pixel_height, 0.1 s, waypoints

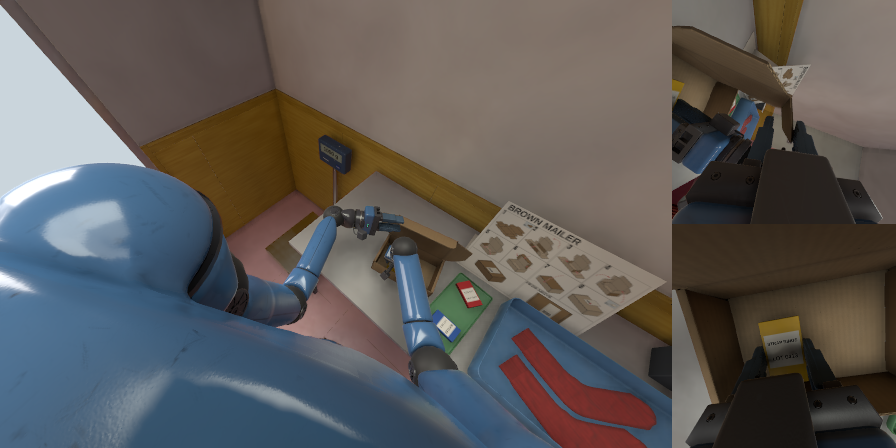R 241 828 383, 14 96 23, 86 0 -52, 53. L 215 635 442, 99 9 -8, 10 -98 16, 30. Base. Camera 856, 0 82 57, 100 0 0

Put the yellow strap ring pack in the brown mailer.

R395262028501500500496 L398221228481500511501 B500500500
